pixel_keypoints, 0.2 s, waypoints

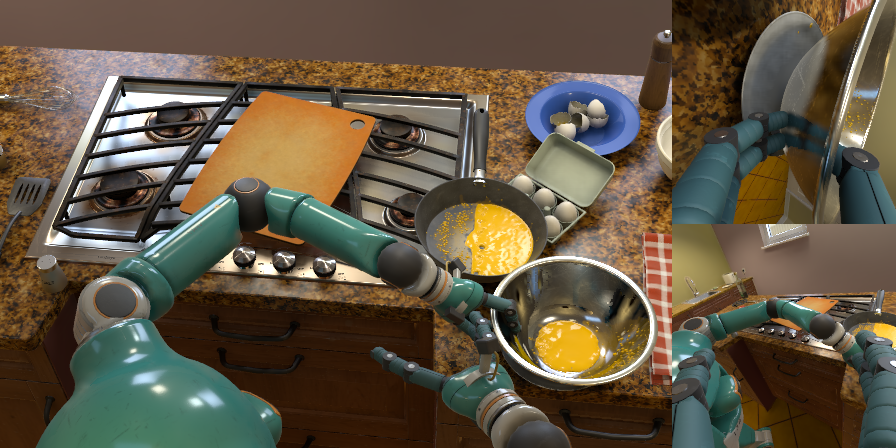R 125 154 1336, -45 -46 77, 89 -22 40, 126, tips 0 -75 146, 12 74 147, -12 74 147. L 288 176 1690, 80 47 37, 59 -49 -65, 0, tips 0 12 144, 12 -3 145, -12 -4 145. Camera 1438, -6 -68 -73

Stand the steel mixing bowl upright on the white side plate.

R644751500 L615613505674657505665664505t500472483i500517491m500523486
